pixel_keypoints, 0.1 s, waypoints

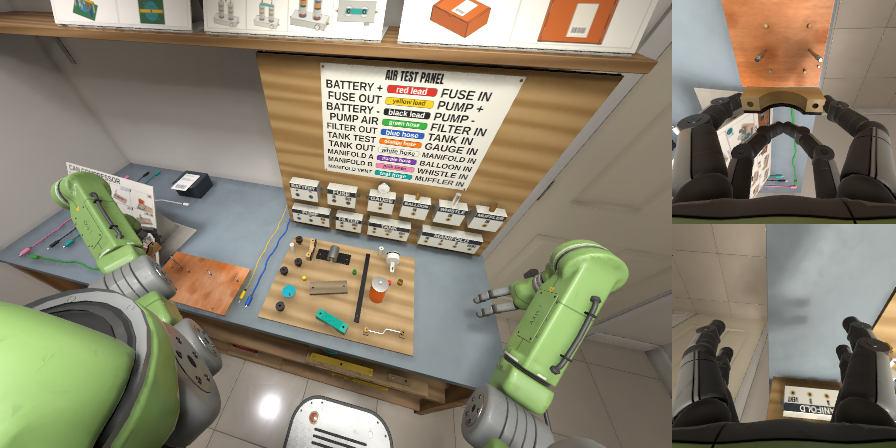R 453 224 607, 8 60 80, -99 -7 14, 126, tips 18 -74 147, 18 74 147, -18 74 147, -18 -74 147. L -610 86 725, -12 64 76, -28 72 -64, 81, tips 18 47 147, 18 -50 147, -18 -6 146, -18 5 147. Base. Camera 750, 0 -67 -74

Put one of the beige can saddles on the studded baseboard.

R700602502i500500500m500500500r500500500 L295530577304577577325545559t500488499i500520499m500518491r500482491 B500500500
